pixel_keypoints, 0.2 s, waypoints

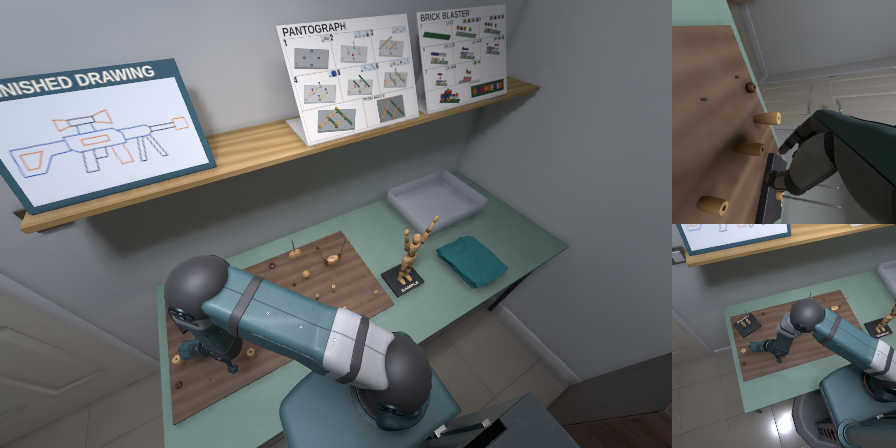R -447 384 824, -28 13 95, -93 20 -30, 18, tips 15 24 124, 15 70 126, 6 44 74. Base. Head -28 47. Camera 947, 0 -68 -73

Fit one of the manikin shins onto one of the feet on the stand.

R354705493367676492358683495t500499500i500500500m500500500 B500500500
